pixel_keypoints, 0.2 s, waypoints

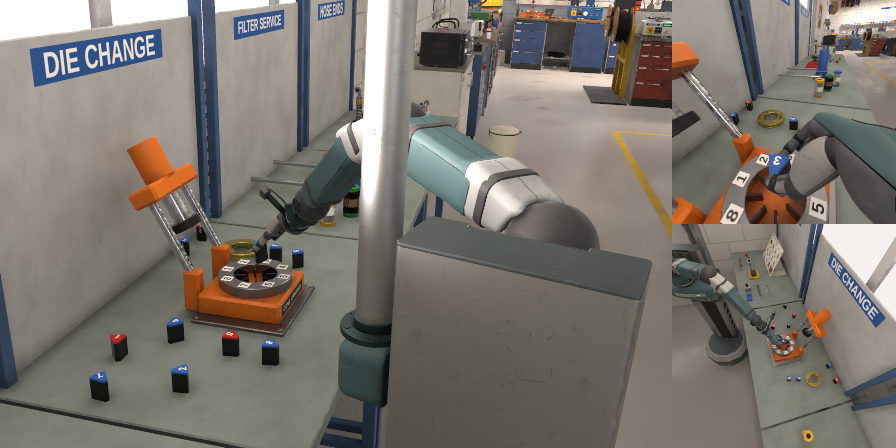R -173 45 1559, -68 63 37, 24 -28 93, 15, tips 15 25 124, 15 66 125, 6 45 63. Base. Camera 754, 3 -94 -35

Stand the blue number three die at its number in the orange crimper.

R458472515424524520427520510t502516496i503482494m500500500 B500500500
